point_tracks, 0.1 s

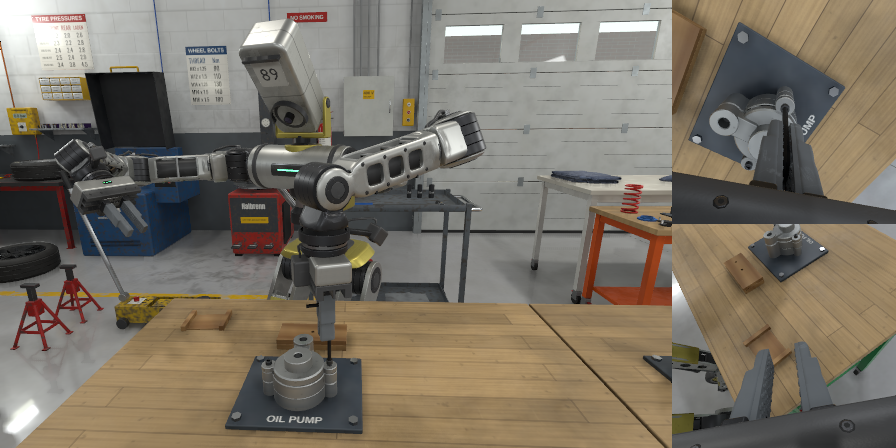R -405 7 741, 68 71 -19, -47 23 -85, 21. L -15 153 536, 1 97 26, 24 25 -94, 5. Base. Camera 404, -1 -97 -26
0: (99.7, 185.4, 0.763)
1: (142.6, 224.1, 0.758)
2: (123.7, 228.9, 0.723)
10: (323.6, 249.8, 0.505)
11: (326.8, 332.5, 0.524)
12: (323.2, 323.8, 0.547)
base: (0.000, 0.000, 0.000)

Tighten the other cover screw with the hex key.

0: (99.8, 185.6, 0.763)
1: (142.7, 224.3, 0.758)
2: (123.8, 229.1, 0.723)
10: (323.5, 250.2, 0.506)
11: (325.7, 332.1, 0.527)
12: (324.3, 324.8, 0.546)
